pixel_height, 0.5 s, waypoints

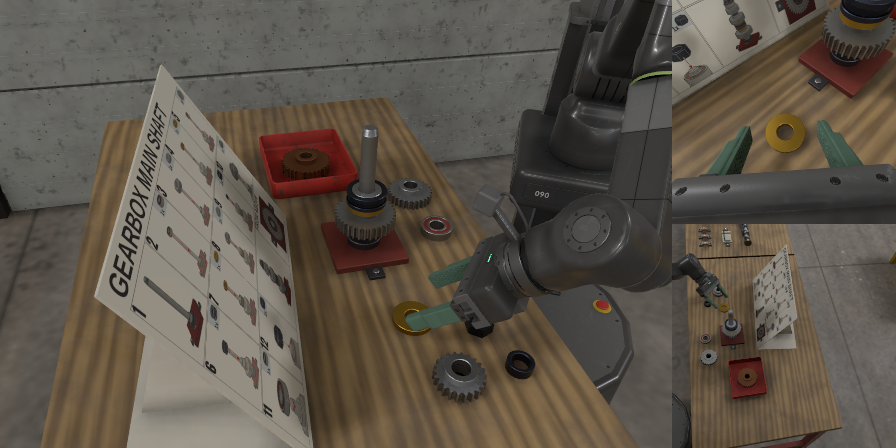R 126 489 478, -63 70 32, 45 0 89, 72. Base. Camera 537, 1 61 79, 100 -2 0

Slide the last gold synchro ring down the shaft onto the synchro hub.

R413310018
